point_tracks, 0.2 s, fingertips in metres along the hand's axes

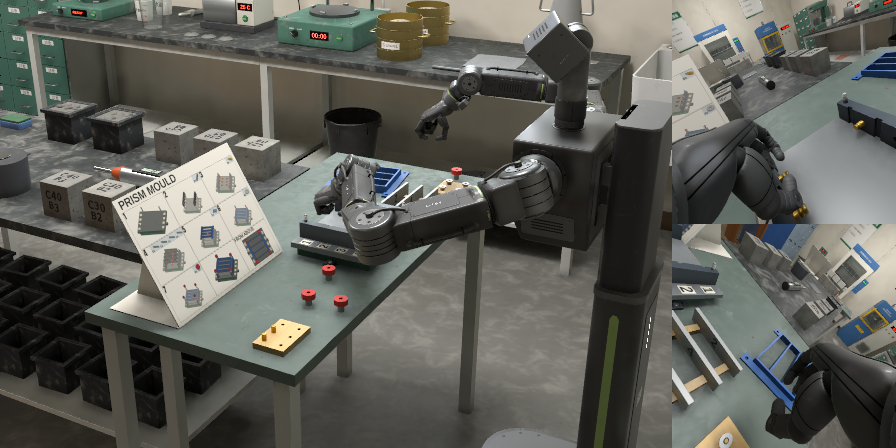R 267 -231 2606, 1 91 41, -97 -9 22, 11, tips 14 23 91, 14 56 91, 6 37 63, -8 34 56, -18 32 50. L -3 -22 2282, 13 74 66, 83 29 -48, 11, tips 15 -23 91, 14 -56 92, 5 -37 62, -9 -34 56, -18 -33 50. Base. Camera 1815, -1 -91 -41
0: (432.3, 98.4, 2.557)
1: (436.4, 140.5, 2.603)
2: (425.4, 139.7, 2.609)
3 thumb: (0.014, 0.023, 0.091)
4 index: (0.014, 0.056, 0.091)
5 middle: (0.006, 0.037, 0.063)
6 ring: (-0.008, 0.034, 0.056)
7 little: (-0.018, 0.032, 0.050)
10: (327.1, 176.0, 2.202)
11: (338.9, 215.8, 2.274)
12: (328.4, 212.1, 2.289)
13 thumb: (0.015, -0.023, 0.091)
14 index: (0.014, -0.056, 0.092)
15 middle: (0.005, -0.037, 0.062)
16 ring: (-0.009, -0.034, 0.056)
17 little: (-0.018, -0.033, 0.050)
base: (0.000, 0.000, 0.000)

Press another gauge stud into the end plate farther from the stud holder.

0: (432.3, 98.3, 2.557)
1: (436.5, 140.4, 2.603)
2: (425.4, 139.7, 2.610)
3 thumb: (0.015, 0.023, 0.091)
4 index: (0.014, 0.055, 0.092)
5 middle: (0.006, 0.037, 0.062)
6 ring: (-0.008, 0.034, 0.055)
10: (322.9, 179.9, 2.152)
11: (328.9, 225.7, 2.210)
12: (318.7, 221.3, 2.226)
13 thumb: (0.014, -0.022, 0.091)
14 index: (0.015, -0.056, 0.092)
17 little: (-0.017, -0.033, 0.049)
